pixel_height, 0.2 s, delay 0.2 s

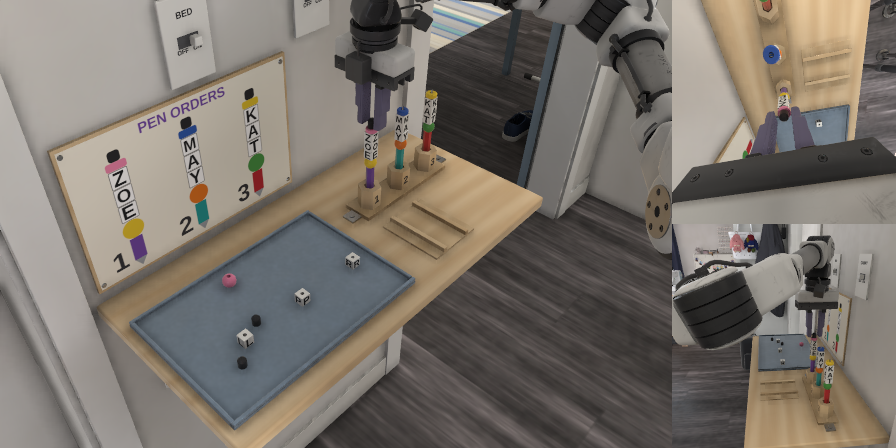R 52 497 835, 0 100 0, 74 0 -67, 21. Camera 670, 0 65 76, 100 1 0

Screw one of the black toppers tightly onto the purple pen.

R371117173499392500500
